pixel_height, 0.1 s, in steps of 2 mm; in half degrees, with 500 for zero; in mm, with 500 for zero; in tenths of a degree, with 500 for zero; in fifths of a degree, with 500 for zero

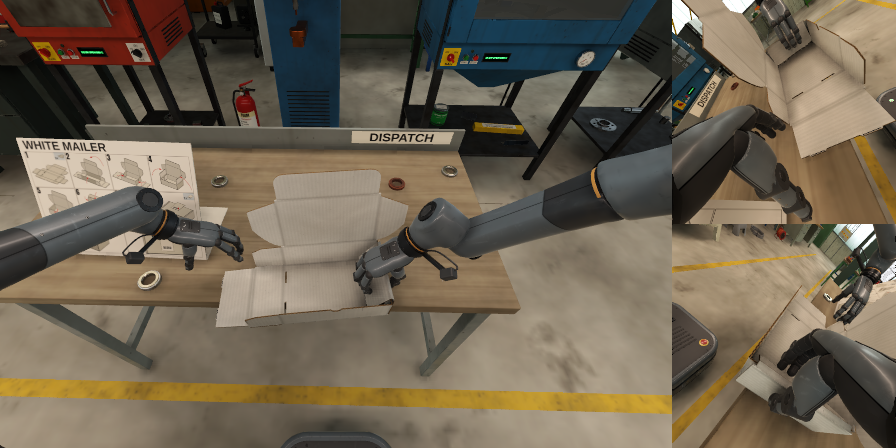R 103 614 331, 5 100 2, -99 6 -9, 36, tips 17 22 123, 26 74 125, 6 76 124, -15 71 121. L -300 613 399, 0 100 -1, -96 0 -30, 96, tips 17 13 122, 29 -106 123, 6 -107 124, -18 -107 121. Base. Head 0 50. Camera 1465, 0 77 64, 100 0 0

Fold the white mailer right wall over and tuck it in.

R379284425500500499489t501508499i500495499m500497500r500498500 L213259426t500500500i500500500m500500501r500501500 B500500500
